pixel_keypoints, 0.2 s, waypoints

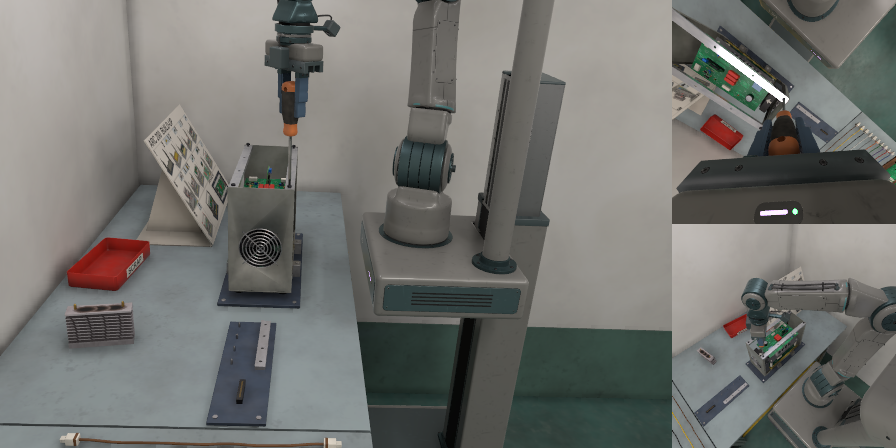R -82 -216 1143, -5 93 37, 71 30 -64, 32. Base. Camera 639, 6 -92 -38

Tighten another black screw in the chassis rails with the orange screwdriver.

R458222497449319495464324501 B500500500
